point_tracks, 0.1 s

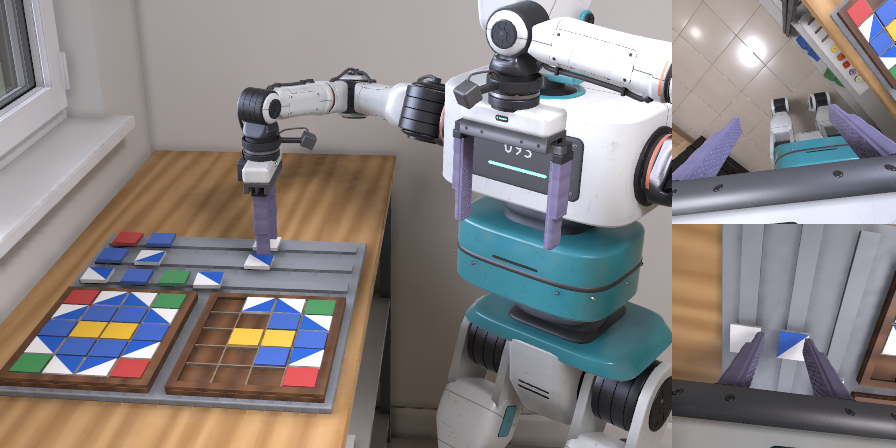R -128 30 1707, 2 91 41, -12 41 -90, 57. L 225 0 1215, 2 91 41, -73 -27 63, 128. Base. Camera 787, -2 -91 -41
0: (262.7, 179.1, 1.658)
1: (270.0, 230.6, 1.742)
2: (262.0, 248.2, 1.672)
10: (510.3, 136.7, 1.165)
11: (459.4, 208.3, 1.261)
12: (554.1, 238.4, 1.168)
base: (0.000, 0.000, 0.000)

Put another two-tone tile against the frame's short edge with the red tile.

base: (0.004, 0.000, 0.000)
